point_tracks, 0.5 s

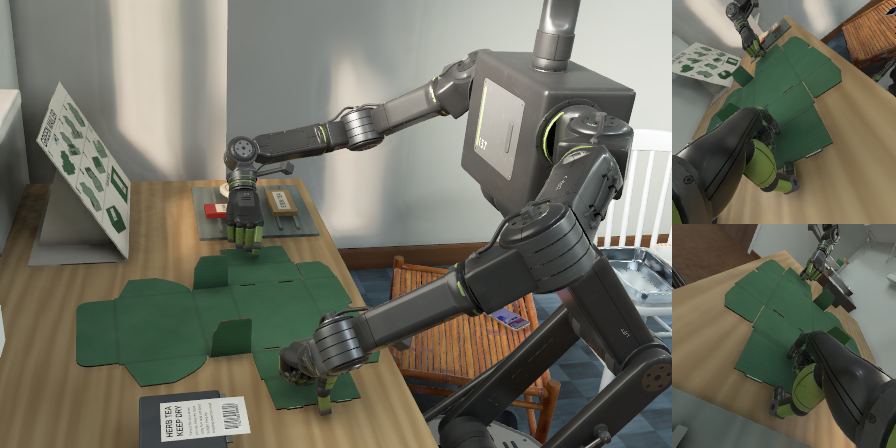R -179 66 1575, -5 95 31, 23 32 -92, 29, tips 16 16 107, 16 77 107, 6 44 75, -10 40 66, -21 39 60. L -36 270 1165, -11 85 52, 34 52 -78, 29, tips 17 -17 107, 16 -77 108, 6 -44 74, -10 -40 66, -22 -39 60. Base. Camera 739, 7 -90 -42
0: (252.0, 200.0, 1.538)
1: (249.9, 249.6, 1.598)
2: (252.8, 257.8, 1.553)
3: (0.016, 0.016, 0.107)
4: (0.016, 0.077, 0.107)
5: (0.006, 0.044, 0.075)
6: (-0.010, 0.040, 0.066)
7: (-0.021, 0.039, 0.060)
10: (320.0, 335.0, 1.103)
11: (317.2, 404.3, 1.146)
12: (307.4, 382.6, 1.184)
13: (0.017, -0.017, 0.107)
14: (0.016, -0.077, 0.108)
15: (0.006, -0.044, 0.074)
16: (-0.010, -0.040, 0.066)
17: (-0.022, -0.039, 0.060)
base: (0.000, 0.000, 0.000)

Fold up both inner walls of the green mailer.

0: (254.0, 190.2, 1.515)
1: (252.4, 242.0, 1.569)
2: (254.7, 247.9, 1.535)
3: (0.017, 0.017, 0.106)
4: (0.016, 0.077, 0.108)
6: (-0.010, 0.040, 0.067)
10: (319.0, 314.1, 1.101)
11: (315.0, 381.4, 1.149)
12: (307.6, 365.3, 1.178)
13: (0.016, -0.017, 0.107)
16: (-0.010, -0.040, 0.065)
17: (-0.021, -0.039, 0.059)
